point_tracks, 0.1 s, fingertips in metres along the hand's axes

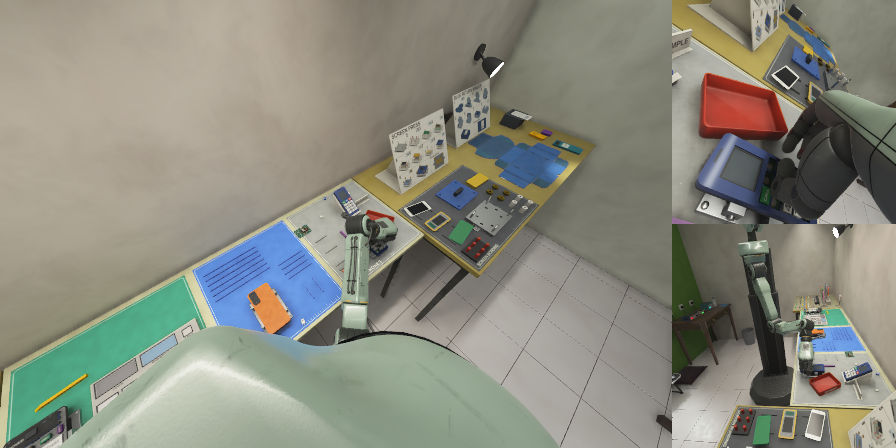R 182 63 937, 8 56 82, 84 -49 25, 2, tips 21 42 124, 24 74 131, 8 52 89, -13 48 79. Base. Head 40 52. Camera 806, 0 -62 -78
0: (381.1, 221.8, 0.838)
1: (376.5, 239.5, 0.934)
2: (380.7, 236.8, 0.940)
3 thumb: (0.021, 0.042, 0.124)
4 index: (0.024, 0.074, 0.131)
5 middle: (0.008, 0.052, 0.089)
6 ring: (-0.013, 0.048, 0.079)
base: (0.000, 0.000, 0.000)
head: (0.701, 0.901)

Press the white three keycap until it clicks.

0: (380.9, 224.6, 0.853)
1: (376.0, 242.3, 0.947)
2: (381.3, 238.9, 0.954)
3 thumb: (0.023, 0.035, 0.134)
6 ring: (-0.013, 0.049, 0.079)
